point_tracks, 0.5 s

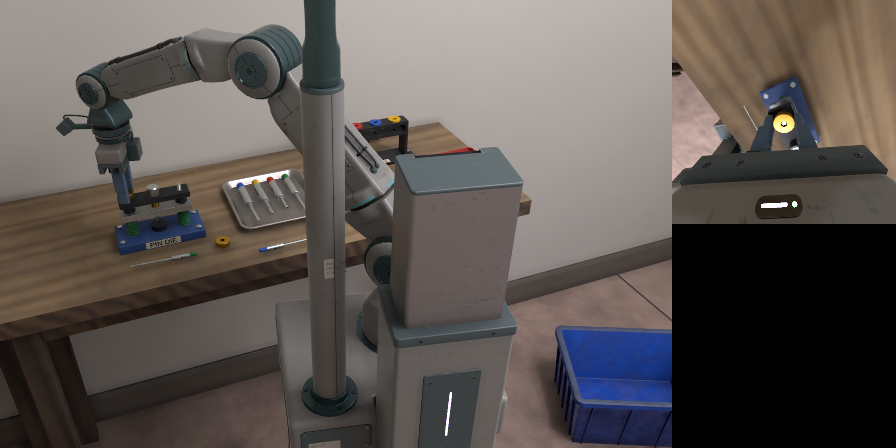R -416 -62 1346, 2 83 55, -5 -55 83, 29. Base. Camera 808, -1 -83 -56
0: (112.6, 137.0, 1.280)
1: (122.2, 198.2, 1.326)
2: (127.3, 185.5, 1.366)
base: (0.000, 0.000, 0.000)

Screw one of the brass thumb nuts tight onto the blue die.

0: (112.8, 136.6, 1.279)
1: (122.9, 194.0, 1.337)
2: (126.8, 188.8, 1.354)
